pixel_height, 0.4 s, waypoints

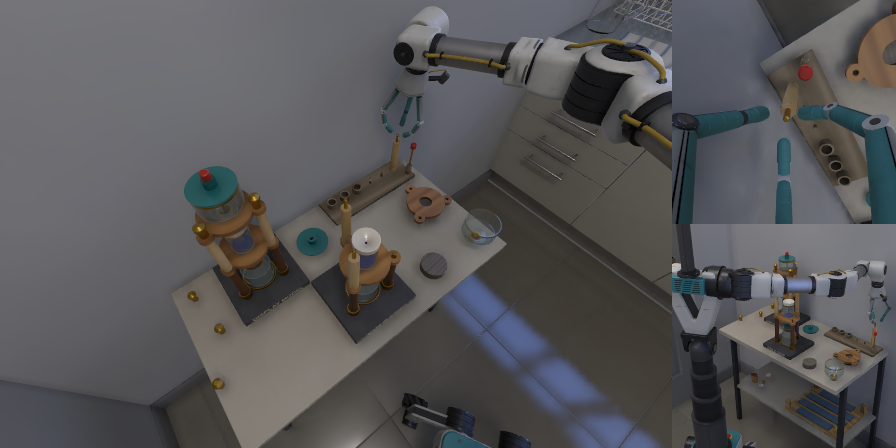R 163 647 773, -7 99 10, -40 6 -91, 35, tips 0 -24 200, 21 12 200, -21 12 200. Base. Camera 835, -3 83 56, 100 4 0

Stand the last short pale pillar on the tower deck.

R396140138500500500496t500503500i497498500m503498500 B500500500
